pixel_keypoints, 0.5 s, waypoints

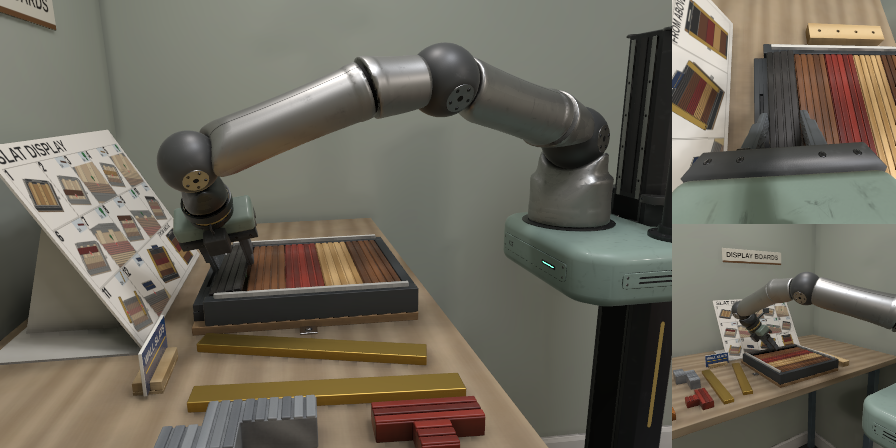R -167 57 802, 7 60 79, 98 -19 6, 45. Base. Camera 1150, -3 -97 -23

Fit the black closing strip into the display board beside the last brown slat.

R376484501371560500421545501 B500501500
